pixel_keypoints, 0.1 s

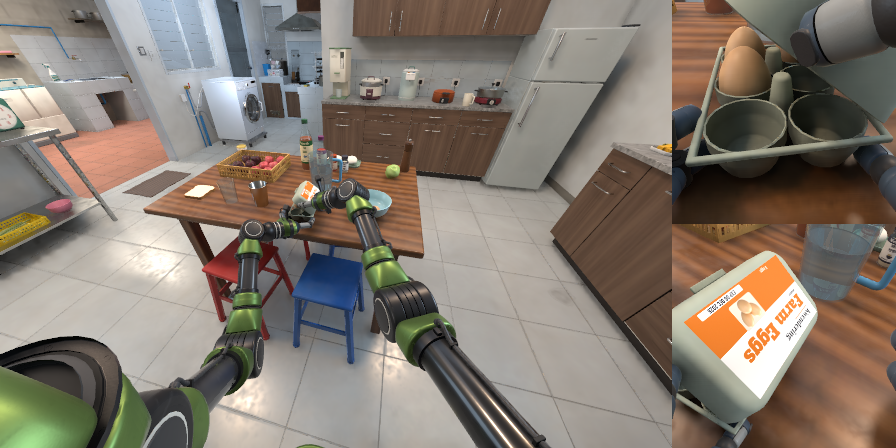R -68 -101 859, -25 -18 95, 91 -39 16, 126, tips 0 -76 145, 12 74 147, -12 74 147. L -145 -29 912, 28 -35 89, 95 25 -20, 89, tips 0 53 145, 12 -58 146, -12 -50 147. Head 13 38. Camera 555, 0 -79 -61

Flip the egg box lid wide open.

R498458483472465486508444485t500502501 L450504500474492501453484498t500489500i500513501m500506500
